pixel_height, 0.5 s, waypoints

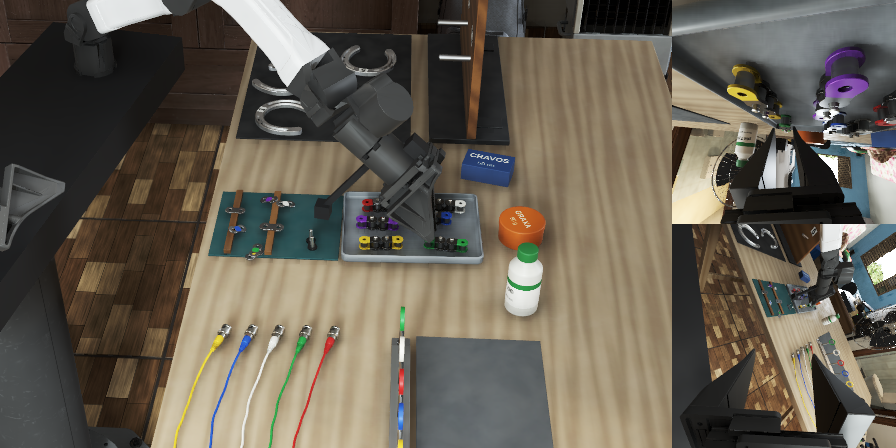R -362 809 1118, 78 52 35, 63 -61 -49, 75. L 129 971 1249, 74 62 -25, 17 18 97, 24. Camera 1004, 0 61 79, 100 0 0

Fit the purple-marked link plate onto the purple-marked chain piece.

L425233027500499500498
